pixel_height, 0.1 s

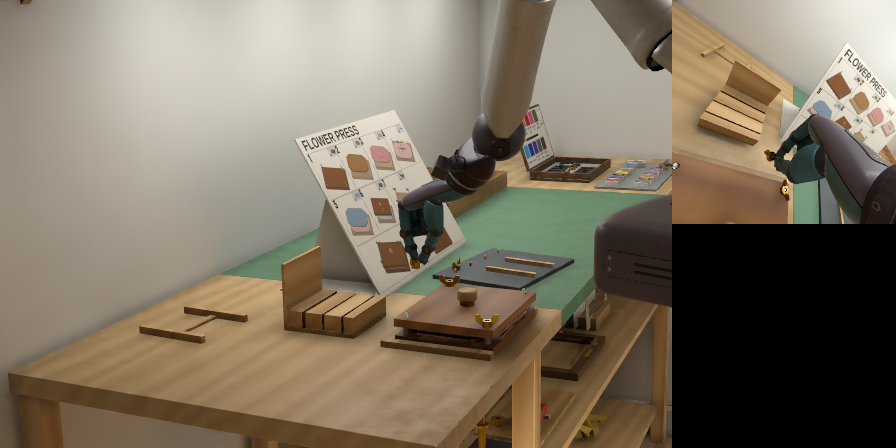R 115 406 1572, -7 99 7, -77 -10 63, 0, tips 15 39 124, 17 53 125, 7 45 63, -10 42 56, -22 42 51. Base. Camera 505, -1 22 98, 100 4 0

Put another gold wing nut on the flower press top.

R410261103499461500500t501507498i501493498m500499500r500500500l501499501
